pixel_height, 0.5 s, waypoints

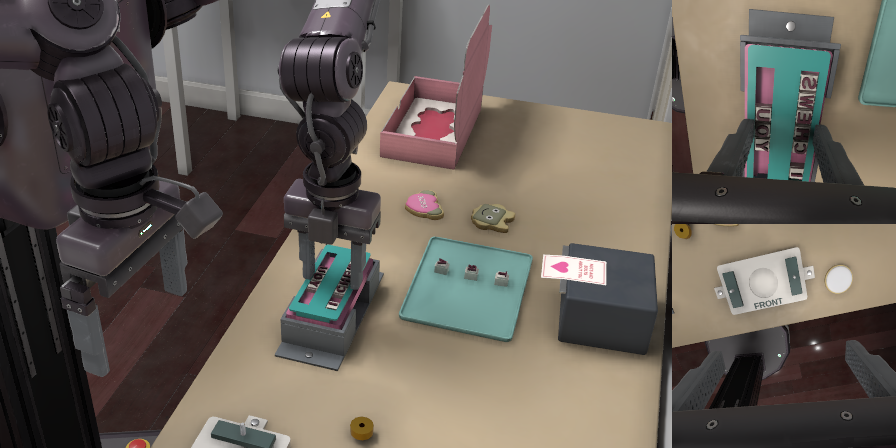R -179 544 630, 0 100 0, -43 0 -90, 110. L -4 726 931, 0 100 0, 95 0 -32, 54. Base. Camera 795, 0 57 82, 100 0 0

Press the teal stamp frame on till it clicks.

R137319250500500500500 L330270070500500500517 B500500500
